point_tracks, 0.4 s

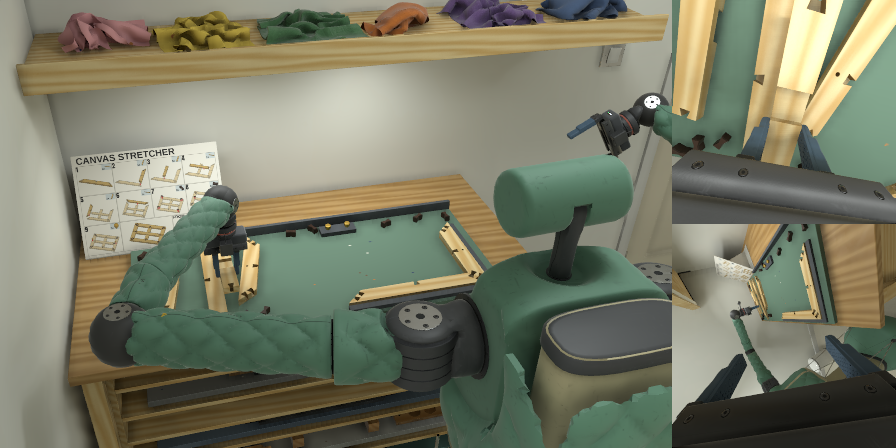R 647 -190 1776, -85 52 12, 50 71 49, 110. L -286 122 1764, -1 84 54, 96 -14 24, 39. Base. Camera 1168, 0 -84 -55
0: (619.8, 126.8, 1.762)
1: (571.1, 132.2, 1.744)
2: (587.0, 169.6, 1.808)
10: (222.4, 231.6, 1.699)
11: (237.3, 267.8, 1.771)
12: (214.9, 271.4, 1.757)
base: (0.000, 0.000, 0.000)

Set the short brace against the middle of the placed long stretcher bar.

0: (619.8, 126.8, 1.762)
1: (571.1, 132.2, 1.744)
2: (587.1, 169.6, 1.808)
10: (263.6, 226.9, 1.718)
11: (274.7, 263.3, 1.789)
12: (256.9, 266.1, 1.778)
